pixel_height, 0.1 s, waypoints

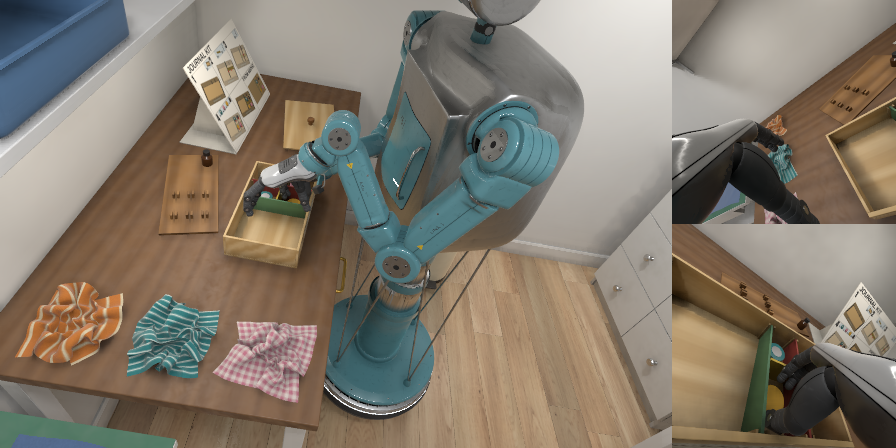R -5 805 903, -2 100 1, -85 -3 53, 43, tips 16 18 125, 22 75 126, 4 76 126. L -34 608 652, 1 100 0, 99 -1 15, 96, tips 15 12 123, 21 -106 124, 4 -106 125. Base. Camera 853, 10 70 71, 99 -14 0

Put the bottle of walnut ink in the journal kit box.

R294195057500500500501t500499500i500499500m500499500 L278206244500500502500 B501500500
